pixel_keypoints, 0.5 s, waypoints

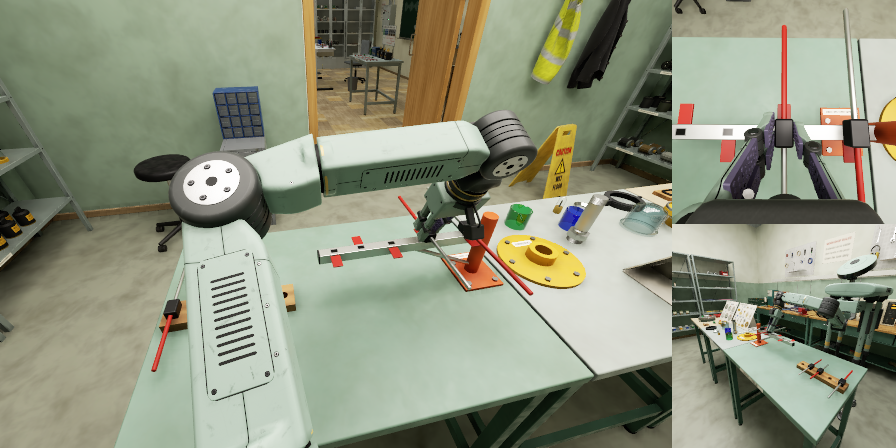R 196 8 600, -9 46 88, 98 -12 17, 23. Base. Camera 1296, 0 -81 -58

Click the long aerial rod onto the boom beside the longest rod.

R616465512586511512595509506 B500500500
